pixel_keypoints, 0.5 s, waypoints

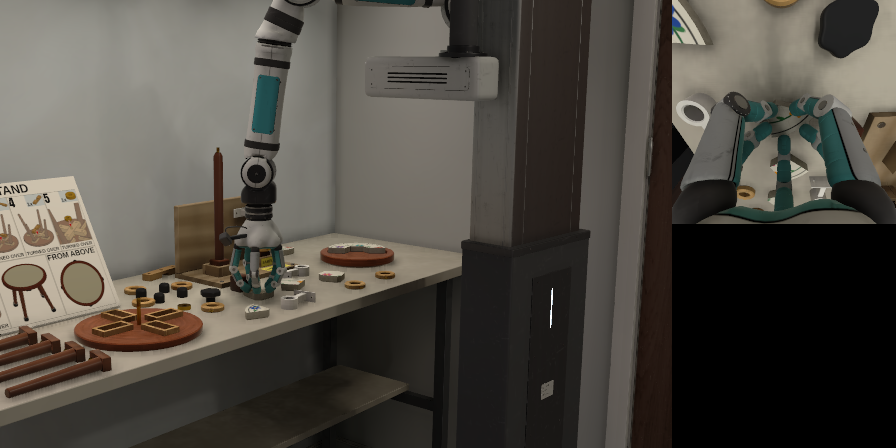R -168 135 1989, -1 98 17, 9 -17 98, 38, tips 0 -26 144, 24 -9 146, 16 24 146, -16 22 146, -22 -8 146. Camera 1260, 1 -98 -17

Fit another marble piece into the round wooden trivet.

R424484498423568502426561494t500504498i486506493m493488494r508489494l513505493
